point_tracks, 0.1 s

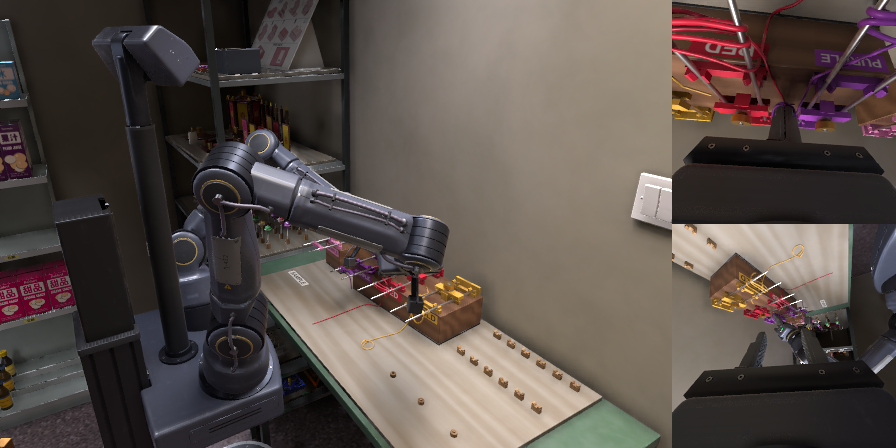R 130 93 943, -3 28 96, -100 5 -4, 50. L 161 109 1316, 55 56 62, -57 -29 76, 0. Base. Camera 1522, -2 -93 -37
0: (410.8, 256.4, 0.827)
1: (416.9, 268.2, 0.944)
2: (382.5, 269.9, 0.941)
10: (370.9, 238.8, 1.241)
11: (390.0, 260.4, 1.323)
12: (394.7, 262.9, 1.308)
base: (0.000, 0.000, 0.000)

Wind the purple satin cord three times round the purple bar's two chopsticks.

0: (410.9, 256.4, 0.827)
1: (416.9, 268.2, 0.944)
2: (382.6, 269.9, 0.941)
10: (376.8, 236.2, 1.251)
11: (394.5, 259.2, 1.332)
12: (399.2, 261.7, 1.317)
